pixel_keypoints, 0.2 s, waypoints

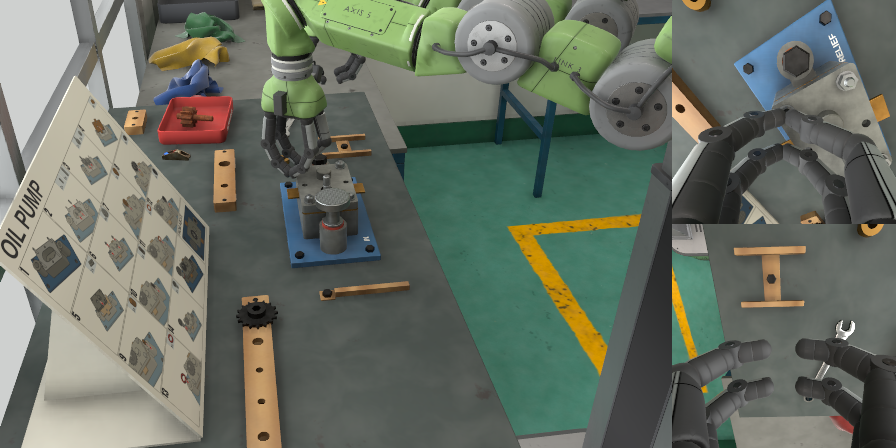R -11 -272 1340, 1 84 54, -99 9 -11, 18, tips 18 -17 131, 18 17 130, -18 17 130, -18 -17 130. L -62 -94 1106, 1 84 54, 91 22 -35, 0, tips 18 7 144, 18 -6 145, -18 -5 145, -18 4 146. Base. Camera 606, -2 -84 -54

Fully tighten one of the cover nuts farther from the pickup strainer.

R492192500504285500482287500t500500500i500499500m500500500r500500500 L458306501466415501455411501t500480488i500533477m500535475r500465474 B500500500
